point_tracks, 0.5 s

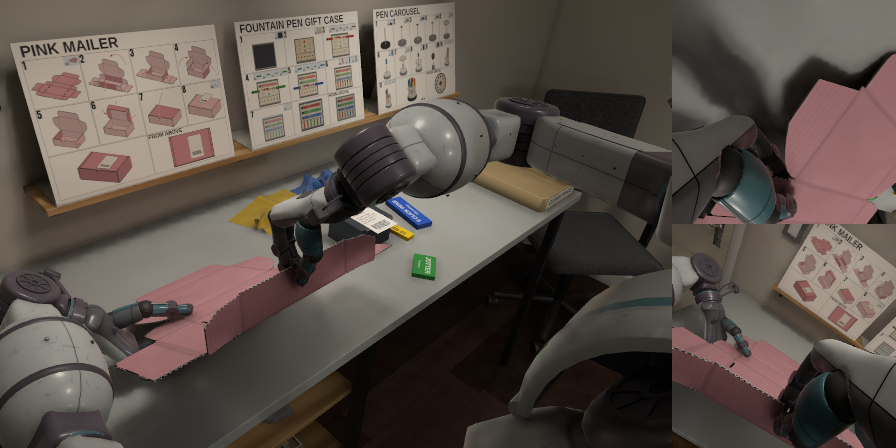R -63 77 853, -7 86 51, -71 -40 58, 0, tips 21 48 153, 29 64 154, 6 66 154. L -267 168 947, 89 -25 38, -11 -93 -36, 3, tips 21 -43 153, 30 -68 154, 6 -65 154. Base. Camera 763, 10 -85 -52
0: (297.9, 205.2, 0.792)
1: (299.8, 274.4, 0.848)
2: (291.3, 268.8, 0.859)
3: (0.021, 0.048, 0.153)
4: (0.029, 0.064, 0.154)
5: (0.006, 0.066, 0.154)
10: (111.7, 341.6, 0.901)
11: (181.8, 312.9, 0.943)
12: (184.6, 324.3, 0.952)
13: (0.021, -0.043, 0.153)
14: (0.030, -0.068, 0.154)
15: (0.006, -0.065, 0.154)
base: (0.000, 0.000, 0.000)

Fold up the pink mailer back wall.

0: (303.5, 216.7, 0.791)
1: (302.7, 283.8, 0.850)
2: (294.1, 277.6, 0.861)
3: (0.024, 0.077, 0.140)
4: (0.029, 0.044, 0.145)
5: (0.007, 0.057, 0.149)
10: (106.6, 323.1, 0.889)
11: (180.5, 304.3, 0.935)
12: (180.7, 312.7, 0.946)
13: (0.025, -0.074, 0.141)
14: (0.029, -0.048, 0.145)
15: (0.007, -0.054, 0.149)
